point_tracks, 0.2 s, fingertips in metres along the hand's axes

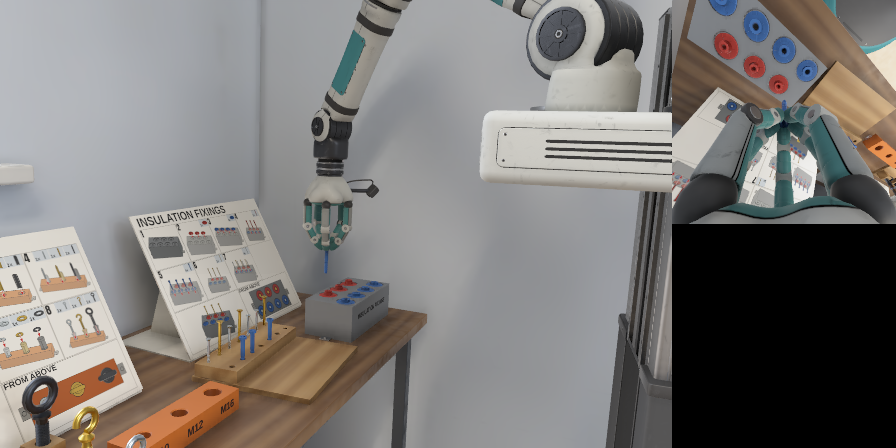R -19 43 1235, -4 99 15, -67 9 -74, 9, tips 0 -12 146, 11 -4 146, 7 10 146, -8 10 146, -12 -4 146. Base. Camera 432, 3 -99 -15
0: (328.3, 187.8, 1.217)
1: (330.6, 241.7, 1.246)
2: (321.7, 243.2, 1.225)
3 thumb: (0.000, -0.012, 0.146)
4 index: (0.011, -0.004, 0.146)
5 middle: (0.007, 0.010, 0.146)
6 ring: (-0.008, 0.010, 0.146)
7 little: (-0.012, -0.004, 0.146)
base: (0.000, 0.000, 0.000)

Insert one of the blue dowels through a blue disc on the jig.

0: (344.4, 186.8, 1.253)
1: (345.7, 239.3, 1.279)
2: (339.8, 240.3, 1.264)
3 thumb: (0.000, -0.004, 0.141)
4 index: (0.001, -0.001, 0.140)
5 middle: (0.001, 0.002, 0.139)
6 ring: (0.000, 0.001, 0.139)
7 little: (-0.002, 0.000, 0.140)
